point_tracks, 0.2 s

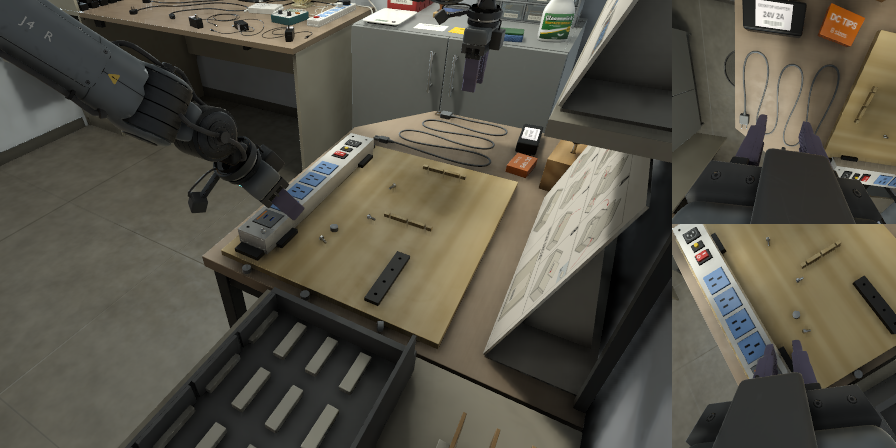R -80 -31 757, 46 44 77, 61 48 -64, 25. L 309 -321 1003, 3 78 63, -51 55 -66, 47. Base. Camera 531, -3 -78 -63
0: (244.2, 166.6, 0.664)
1: (281.0, 198.9, 0.771)
2: (295.1, 210.6, 0.742)
10: (481.6, 24.1, 0.928)
11: (467.4, 85.6, 0.981)
12: (476.5, 75.5, 1.025)
base: (0.000, 0.000, 0.000)

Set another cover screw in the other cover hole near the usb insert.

0: (263.4, 165.7, 0.659)
1: (283.0, 201.7, 0.770)
2: (303.2, 210.2, 0.749)
10: (481.7, 24.0, 0.928)
11: (467.5, 85.6, 0.981)
12: (476.6, 75.5, 1.025)
